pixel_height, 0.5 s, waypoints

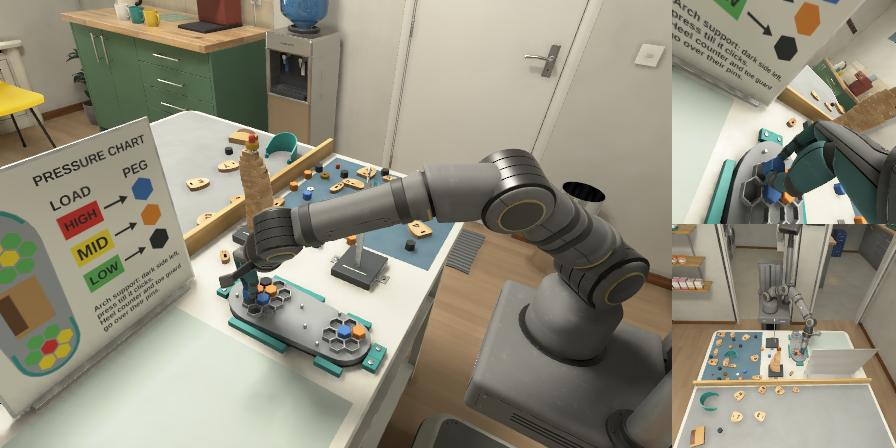R -123 535 541, 1 100 0, -52 0 85, 9, tips 13 24 104, 13 53 105, 5 37 53. Base. Camera 596, 4 58 82, 100 -7 0

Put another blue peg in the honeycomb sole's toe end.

R248292048500496500491t501508498i501492497m500500500
